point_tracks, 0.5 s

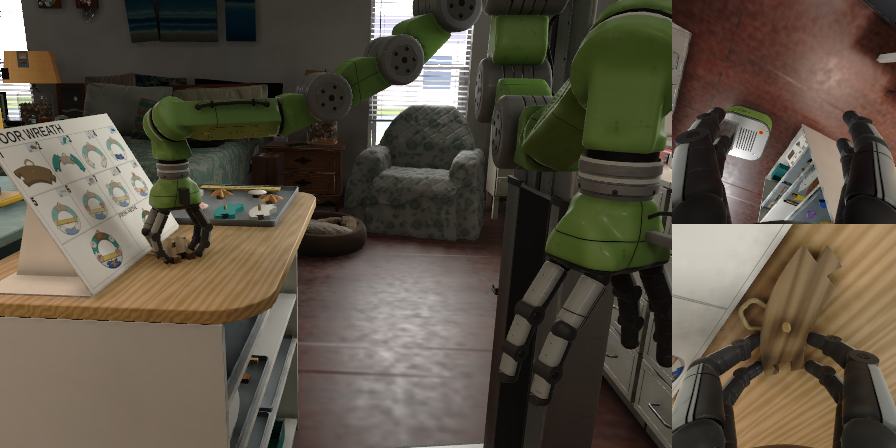R -310 53 1091, -1 96 27, 78 -16 60, 50, tips 18 -33 147, 18 33 147, -18 33 147, -18 -33 147. L 222 119 480, -1 96 26, -91 10 -41, 126, tips 18 74 147, 18 -74 147, -18 -74 147, -18 74 147. Base. Camera 359, 1 -96 -26
0: (174.0, 190.6, 1.058)
1: (161.3, 253.4, 1.070)
2: (194.7, 246.6, 1.112)
3: (0.018, -0.033, 0.147)
4: (0.018, 0.033, 0.147)
5: (-0.018, 0.033, 0.147)
6: (-0.018, -0.033, 0.147)
10: (609.3, 226.7, 0.449)
11: (525.2, 377.0, 0.451)
12: (646.5, 343.5, 0.510)
13: (0.018, 0.074, 0.147)
14: (0.018, -0.074, 0.147)
15: (-0.018, -0.074, 0.147)
16: (-0.018, 0.074, 0.147)
base: (0.000, 0.000, 0.000)

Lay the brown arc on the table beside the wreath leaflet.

0: (174.0, 190.8, 1.058)
1: (157.9, 254.2, 1.066)
2: (197.9, 246.1, 1.116)
3: (0.018, -0.040, 0.147)
4: (0.018, 0.039, 0.147)
5: (-0.018, 0.040, 0.147)
6: (-0.018, -0.043, 0.147)
10: (609.6, 226.8, 0.449)
11: (525.5, 377.1, 0.451)
12: (646.7, 343.5, 0.510)
